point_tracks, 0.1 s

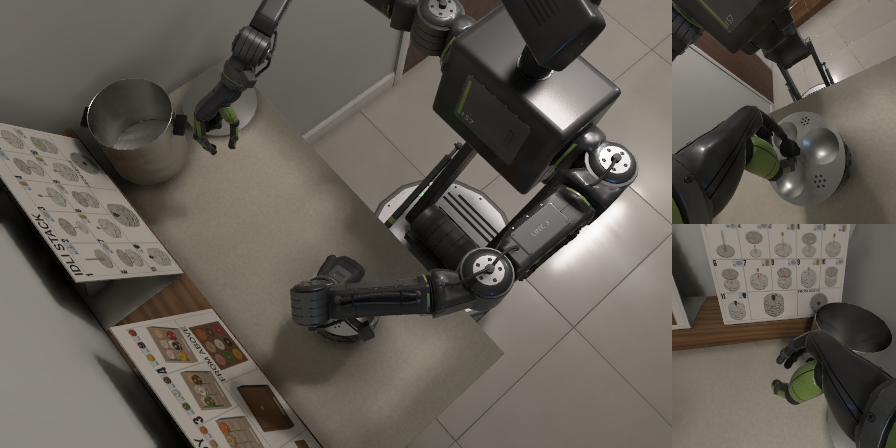R -246 -169 1312, 11 80 59, -98 20 -8, 25, tips 15 27 124, 23 66 125, 6 67 125, -10 40 66, -21 39 59. L 20 136 1225, -4 39 92, -55 76 -35, 17, tips 15 -25 124, 15 -69 126, 7 -45 62, -10 -43 55, -22 -42 51. Base. Camera 1349, 2 -37 -93
0: (207.6, 92.8, 1.241)
1: (231.1, 142.4, 1.314)
2: (210.5, 146.3, 1.310)
3: (0.015, 0.027, 0.124)
4: (0.023, 0.066, 0.125)
5: (0.006, 0.067, 0.125)
6: (-0.010, 0.040, 0.066)
7: (-0.021, 0.039, 0.059)
10: (348.6, 272.0, 1.115)
11: (339.7, 298.0, 1.219)
12: (349.7, 283.4, 1.231)
13: (0.015, -0.025, 0.124)
14: (0.015, -0.069, 0.126)
15: (0.007, -0.045, 0.062)
16: (-0.010, -0.043, 0.055)
17: (-0.022, -0.042, 0.051)
base: (0.000, 0.000, 0.000)

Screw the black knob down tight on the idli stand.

0: (207.4, 92.6, 1.241)
1: (231.0, 142.3, 1.314)
2: (210.4, 146.2, 1.310)
6: (-0.010, 0.040, 0.065)
10: (347.9, 270.4, 1.114)
11: (340.5, 299.3, 1.216)
12: (348.2, 279.8, 1.232)
13: (0.015, -0.019, 0.124)
14: (0.015, -0.074, 0.125)
15: (0.007, -0.044, 0.067)
16: (-0.010, -0.043, 0.058)
17: (-0.022, -0.041, 0.055)
